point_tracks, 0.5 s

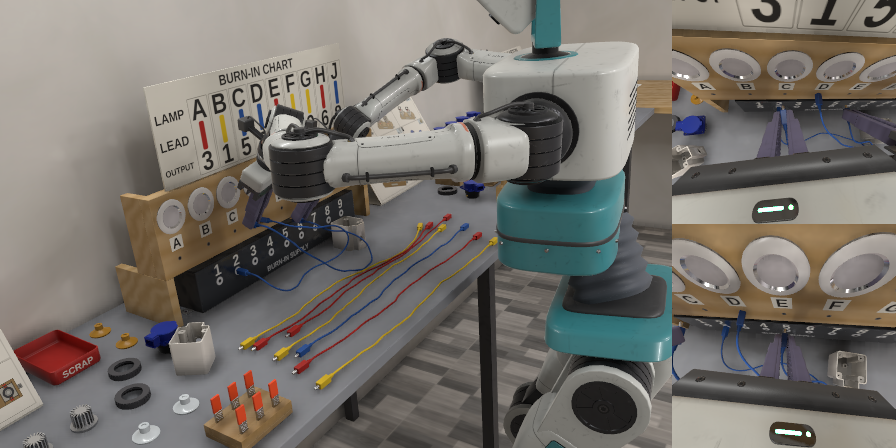R -83 -21 1471, -45 72 53, 62 -17 77, 11. L -174 -10 1322, -32 65 69, 50 -50 71, 11. Base. Camera 1393, -11 -93 -35
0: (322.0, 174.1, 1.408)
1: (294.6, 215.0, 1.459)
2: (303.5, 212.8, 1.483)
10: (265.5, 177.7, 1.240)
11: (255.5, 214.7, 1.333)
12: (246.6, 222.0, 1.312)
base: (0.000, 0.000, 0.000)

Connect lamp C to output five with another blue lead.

0: (323.1, 201.6, 1.432)
1: (297.5, 240.4, 1.487)
2: (303.0, 238.8, 1.502)
10: (259.1, 190.2, 1.263)
11: (250.4, 225.6, 1.356)
12: (244.2, 230.4, 1.343)
